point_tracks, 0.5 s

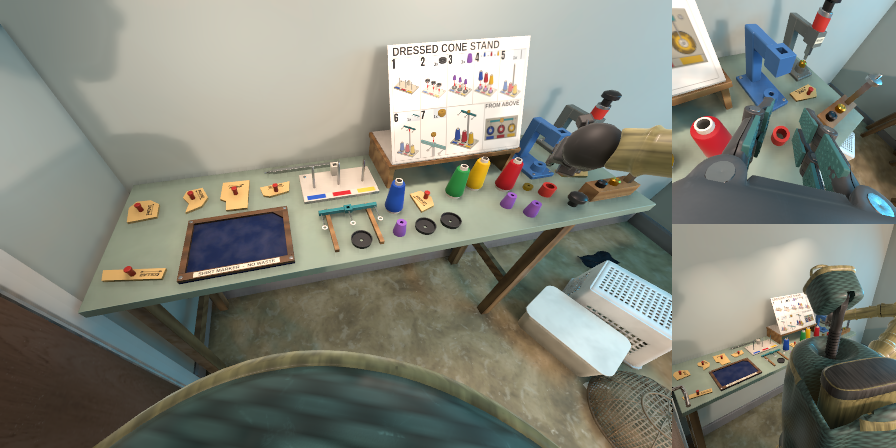R 612 -172 718, 50 -10 86, 80 44 -42, 36. Camera 1359, 0 -67 -74
0: (575.9, 153.1, 0.615)
1: (552.0, 155.2, 0.730)
2: (576.1, 162.3, 0.707)

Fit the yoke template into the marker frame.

0: (599.2, 148.1, 0.677)
1: (580.1, 152.1, 0.787)
2: (602.7, 160.0, 0.759)
